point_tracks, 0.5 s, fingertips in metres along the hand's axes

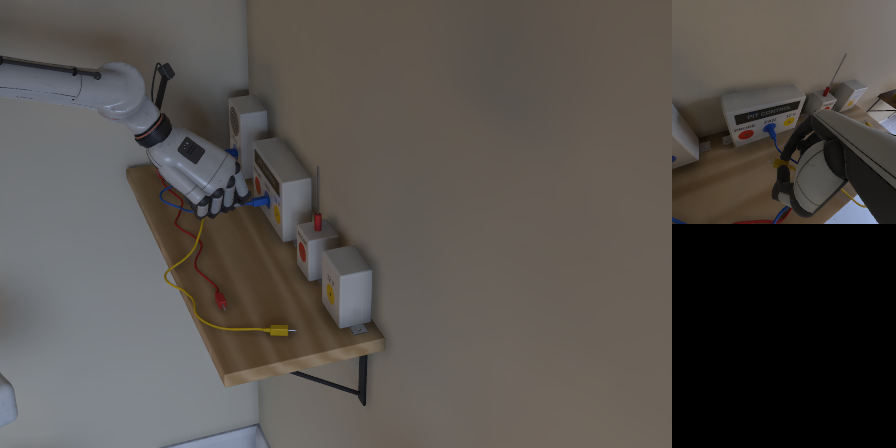R -214 -34 1986, 3 58 81, 91 33 -27, 0, tips 24 51 154, 27 79 157, 9 64 89, -14 60 80, -31 60 72. Base. Camera 1050, 1 -85 -52
0: (206.4, 161.3, 1.889)
1: (209.7, 201.8, 1.989)
2: (219.6, 205.5, 1.984)
3 thumb: (0.024, 0.051, 0.154)
4 index: (0.027, 0.079, 0.157)
5 middle: (0.009, 0.064, 0.089)
6 ring: (-0.014, 0.060, 0.080)
7 little: (-0.031, 0.060, 0.072)
base: (0.000, 0.000, 0.000)

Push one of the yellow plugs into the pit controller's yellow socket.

0: (208.1, 170.3, 1.867)
1: (216.6, 208.1, 1.970)
2: (224.1, 214.4, 1.961)
3 thumb: (0.026, 0.066, 0.147)
4 index: (0.029, 0.063, 0.148)
5 middle: (0.009, 0.063, 0.090)
6 ring: (-0.014, 0.062, 0.079)
7 little: (-0.030, 0.059, 0.072)
